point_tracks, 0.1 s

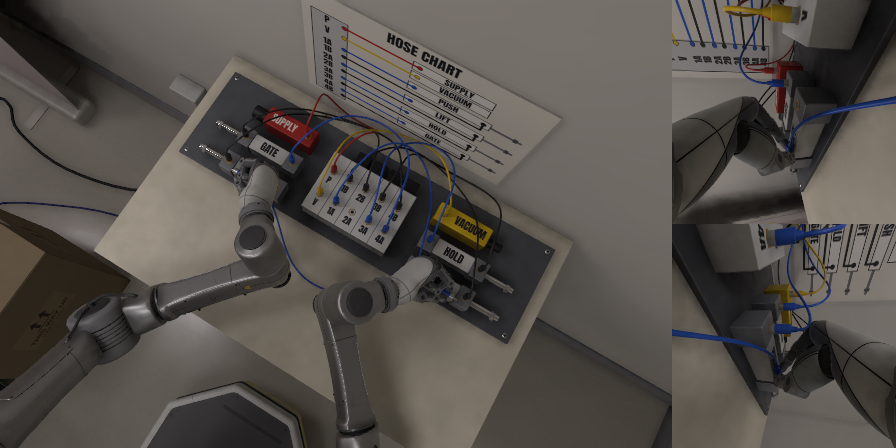R 215 136 1023, 71 47 53, 51 -86 8, 0, tips 17 41 134, 17 63 135, 7 48 68, -11 47 60. L -198 -106 1081, -63 -31 71, -51 85 -8, 1, tips 17 -38 134, 17 -62 136, 7 -49 68, -11 -47 61. Base. Camera 1087, 0 -23 -97
0: (404.8, 266.0, 0.959)
1: (440.5, 295.7, 1.022)
2: (445.5, 287.0, 1.024)
3: (0.017, 0.041, 0.134)
4: (0.017, 0.063, 0.135)
5: (0.007, 0.048, 0.068)
6: (-0.011, 0.047, 0.060)
10: (271.6, 187.8, 0.995)
11: (238.2, 177.1, 1.080)
12: (243.5, 168.6, 1.082)
13: (0.017, -0.038, 0.134)
14: (0.017, -0.062, 0.136)
15: (0.007, -0.049, 0.068)
16: (-0.011, -0.047, 0.061)
base: (0.000, 0.000, 0.000)

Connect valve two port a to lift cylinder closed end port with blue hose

0: (404.6, 266.7, 0.962)
1: (440.5, 296.4, 1.025)
2: (445.4, 287.7, 1.026)
3: (0.017, 0.049, 0.131)
4: (0.018, 0.055, 0.132)
6: (-0.011, 0.046, 0.060)
10: (271.7, 188.0, 0.997)
11: (238.5, 177.1, 1.082)
12: (243.5, 169.1, 1.083)
13: (0.018, -0.043, 0.133)
14: (0.018, -0.058, 0.135)
15: (0.007, -0.048, 0.071)
16: (-0.011, -0.046, 0.063)
